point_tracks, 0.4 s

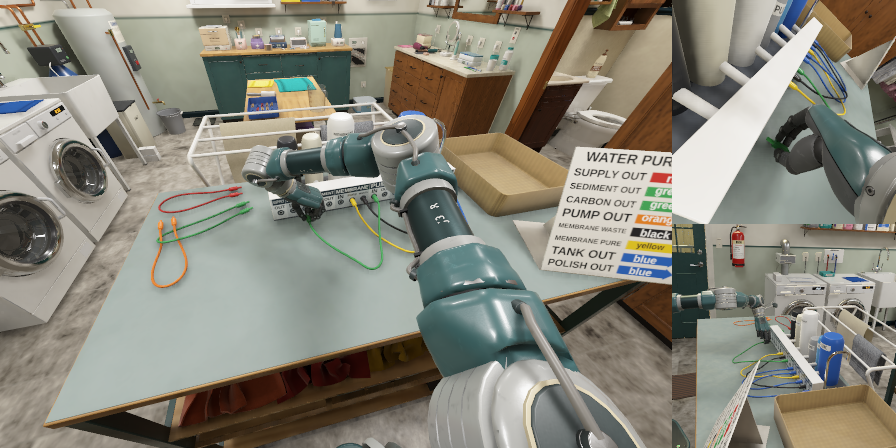R -82 -22 726, -6 69 72, 95 -19 25, 8, tips 15 36 123, 23 60 125, 6 59 125, -10 43 56, -22 42 51. Base. Head -36 43. Camera 1380, 0 -73 -68
0: (306.0, 182.5, 0.640)
1: (302.4, 216.3, 0.723)
2: (311.8, 214.6, 0.730)
3: (0.015, 0.036, 0.123)
4: (0.023, 0.060, 0.125)
5: (0.006, 0.059, 0.125)
6: (-0.010, 0.043, 0.056)
7: (-0.022, 0.042, 0.051)
base: (0.000, 0.000, 0.000)
head: (-0.627, 0.749)

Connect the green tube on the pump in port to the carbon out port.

0: (304.9, 178.8, 0.653)
1: (302.8, 212.3, 0.736)
2: (309.3, 211.1, 0.741)
3: (0.017, 0.052, 0.117)
4: (0.022, 0.053, 0.122)
5: (0.006, 0.049, 0.120)
6: (-0.011, 0.043, 0.055)
7: (-0.021, 0.041, 0.052)
head: (-0.626, 0.749)
